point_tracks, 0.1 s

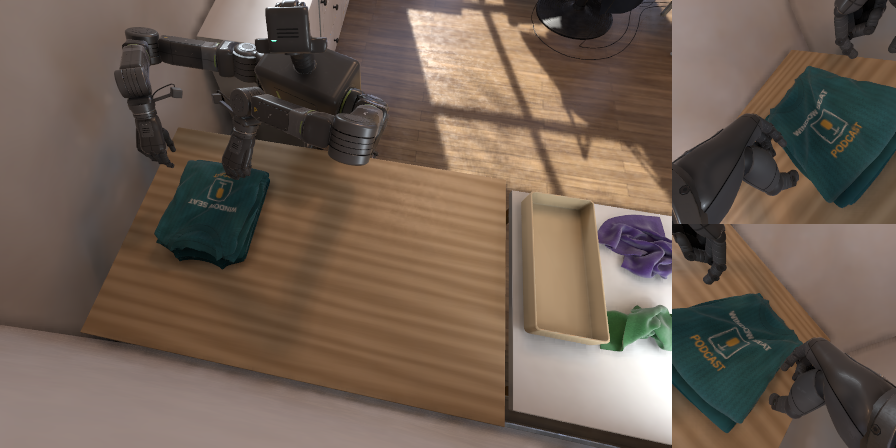R -498 -204 1041, 2 33 94, 8 94 -33, 24, tips 15 20 125, 16 74 126, 6 44 74, -10 41 66, -21 39 59. L -278 -163 1022, 4 34 94, 52 -81 27, 25, tips 15 -19 124, 15 -75 125, 7 -43 74, -10 -40 66, -22 -39 60. Base. Camera 1070, -1 -40 -92
0: (149.7, 132.4, 0.928)
1: (171.1, 149.1, 1.049)
2: (169.9, 161.9, 1.034)
3: (0.015, 0.020, 0.125)
4: (0.016, 0.074, 0.126)
5: (0.006, 0.044, 0.074)
6: (-0.010, 0.041, 0.066)
7: (-0.021, 0.039, 0.059)
10: (227.9, 146.1, 0.909)
11: (245.8, 162.5, 1.028)
12: (236.8, 174.1, 1.015)
13: (0.015, -0.019, 0.124)
14: (0.015, -0.075, 0.125)
15: (0.007, -0.043, 0.074)
16: (-0.010, -0.040, 0.066)
17: (-0.022, -0.039, 0.060)
base: (0.000, 0.000, 0.000)

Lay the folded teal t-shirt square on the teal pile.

0: (154.2, 129.8, 0.946)
1: (175.1, 147.9, 1.066)
2: (173.7, 160.2, 1.050)
4: (0.015, 0.074, 0.126)
6: (-0.010, 0.040, 0.066)
7: (-0.021, 0.039, 0.060)
10: (231.5, 143.3, 0.926)
11: (247.7, 160.8, 1.045)
12: (238.8, 172.0, 1.031)
16: (-0.010, -0.041, 0.065)
17: (-0.021, -0.039, 0.060)
